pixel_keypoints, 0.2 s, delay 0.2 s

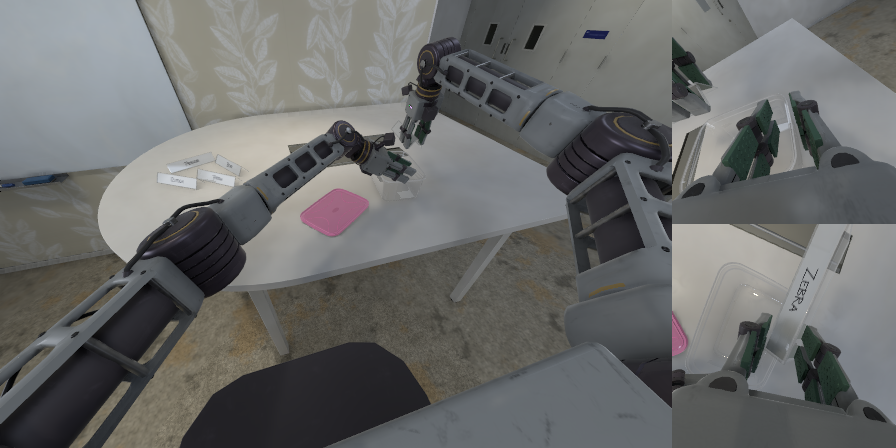R 254 -285 743, 2 50 87, 95 -27 13, 42. L 203 -159 671, 86 21 47, 16 76 -63, 26. Camera 465, 0 -73 -68

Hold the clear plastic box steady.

R616329447592386454606380454 L534411525567436528563424519
